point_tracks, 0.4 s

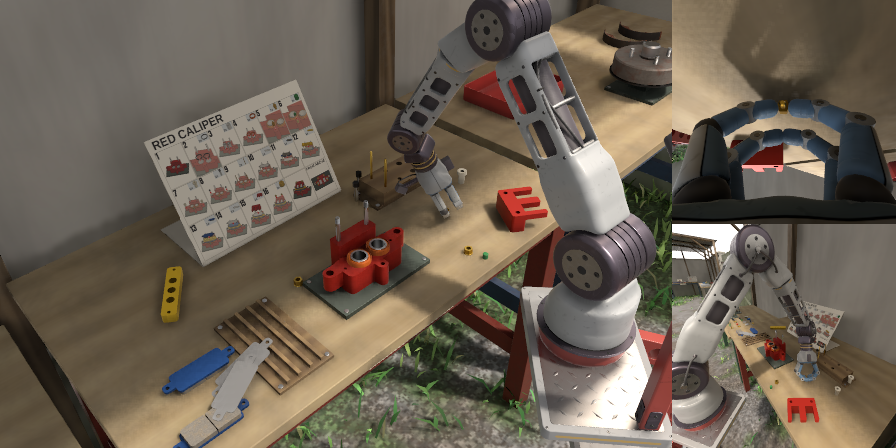R 276 -42 1530, 47 64 61, -21 -59 78, 9, tips 18 -13 131, 18 12 130, -18 5 131, -18 -8 131. Base. Camera 1752, -5 -79 -61
0: (430.0, 171.6, 1.457)
1: (451.0, 209.2, 1.519)
2: (446.7, 202.4, 1.541)
3: (0.018, -0.013, 0.131)
4: (0.018, 0.012, 0.130)
5: (-0.018, 0.005, 0.131)
6: (-0.018, -0.008, 0.131)
base: (0.000, 0.000, 0.000)

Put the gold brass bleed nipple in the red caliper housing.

0: (444.7, 165.9, 1.457)
1: (451.4, 208.4, 1.524)
2: (448.5, 203.7, 1.539)
3: (0.018, -0.011, 0.130)
4: (0.018, 0.009, 0.129)
5: (-0.018, 0.000, 0.128)
6: (-0.018, -0.004, 0.129)
